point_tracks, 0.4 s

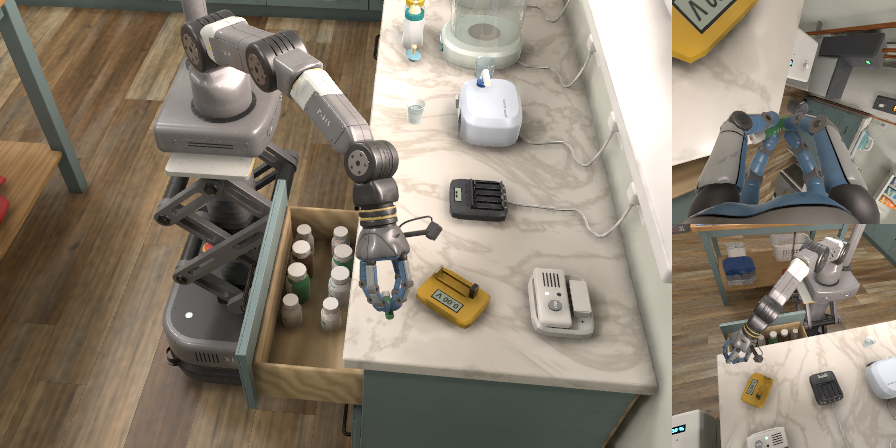R 85 128 1053, 13 99 9, -60 15 -79, 13, tips 0 -17 123, 9 0 121, 0 10 121, -17 0 123. Camera 1131, -1 -68 -74
0: (378.9, 228.8, 1.042)
1: (393.5, 300.4, 1.066)
2: (382.5, 305.5, 1.040)
3: (0.000, -0.017, 0.123)
4: (0.009, 0.000, 0.121)
5: (0.000, 0.010, 0.121)
6: (-0.017, 0.000, 0.123)

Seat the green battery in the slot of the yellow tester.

0: (388.7, 215.7, 1.045)
1: (413.3, 282.5, 1.076)
2: (407.9, 289.0, 1.051)
3: (0.000, -0.014, 0.122)
4: (0.009, 0.000, 0.120)
5: (0.000, 0.010, 0.120)
6: (-0.012, 0.000, 0.121)
